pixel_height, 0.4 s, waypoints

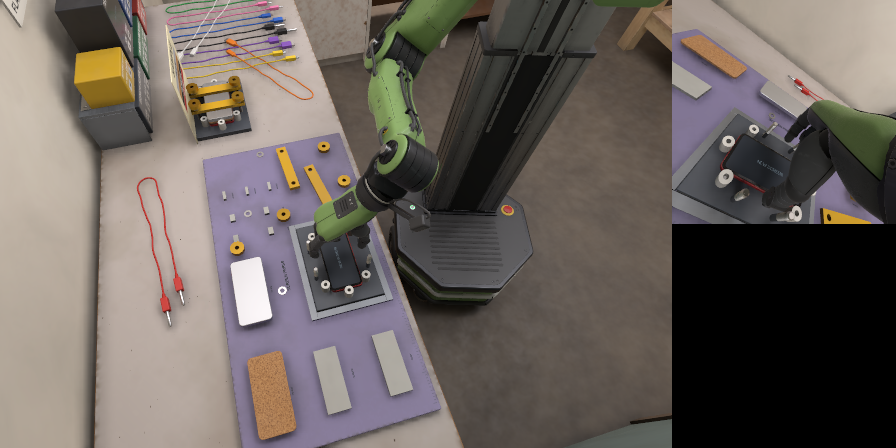R 8 659 338, 0 100 1, -97 0 -23, 48, tips 15 3 125, 15 90 125, 7 43 74, -10 40 66. Base. Camera 728, 0 86 51, 100 -1 0

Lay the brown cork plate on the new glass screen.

R337240096500504502501t500500500i500500500m500500500r500500500 B500500500
